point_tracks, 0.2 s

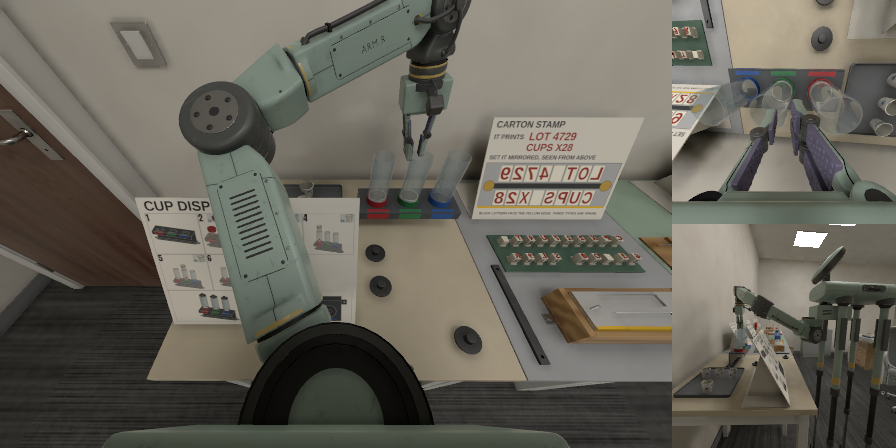R 184 -176 522, 13 64 76, -99 8 10, 17. Base. Head 0 50. Camera 554, 0 -64 -77
0: (422.6, 91.9, 0.431)
1: (422.0, 146.8, 0.520)
2: (405.6, 148.5, 0.524)
base: (0.000, 0.000, 0.000)
head: (0.000, 0.874)

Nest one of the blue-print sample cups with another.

0: (421.5, 90.1, 0.429)
1: (421.0, 145.6, 0.518)
2: (404.7, 147.4, 0.521)
